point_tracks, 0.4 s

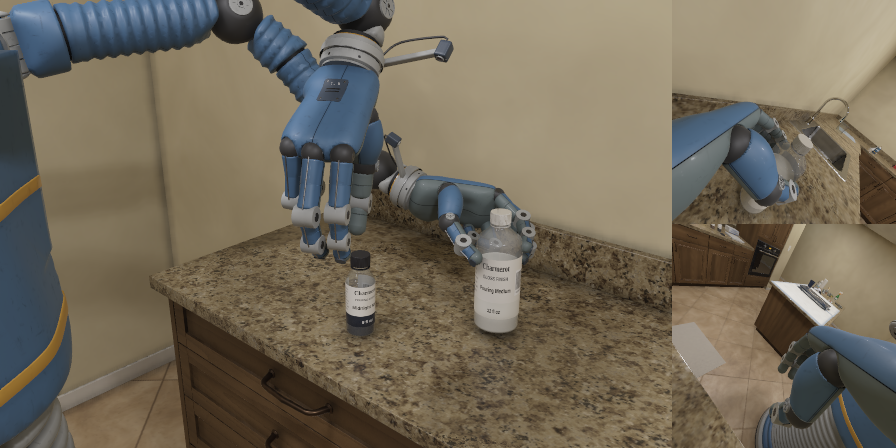R 11 10 915, 1 93 36, -40 34 -85, 66, tips 26 28 198, 42 120 199, 11 121 200, -18 64 106. L 293 47 1215, 25 70 -67, -96 11 -24, 70, tips 26 -26 198, 41 -120 199, 11 -122 199, -19 -69 90. Camera 649, -2 -93 -37
0: (342.1, 144.1, 0.872)
1: (354.9, 219.6, 0.952)
2: (330.1, 241.8, 0.879)
3: (0.026, 0.028, 0.198)
4: (0.042, 0.120, 0.199)
5: (0.011, 0.121, 0.200)
6: (-0.018, 0.064, 0.106)
10: (472.0, 204.1, 1.296)
11: (474.9, 252.2, 1.204)
12: (520.0, 246.4, 1.226)
13: (0.026, -0.026, 0.198)
14: (0.041, -0.120, 0.199)
15: (0.011, -0.122, 0.199)
16: (-0.019, -0.069, 0.090)

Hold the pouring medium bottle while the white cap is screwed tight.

0: (341.6, 143.8, 0.871)
1: (354.5, 219.4, 0.952)
2: (329.5, 241.7, 0.878)
4: (0.042, 0.121, 0.199)
5: (0.011, 0.122, 0.199)
6: (-0.018, 0.064, 0.107)
10: (472.0, 208.5, 1.298)
11: (480.0, 256.5, 1.209)
12: (517.2, 251.0, 1.228)
13: (0.030, -0.058, 0.192)
14: (0.039, -0.105, 0.197)
15: (0.011, -0.106, 0.195)
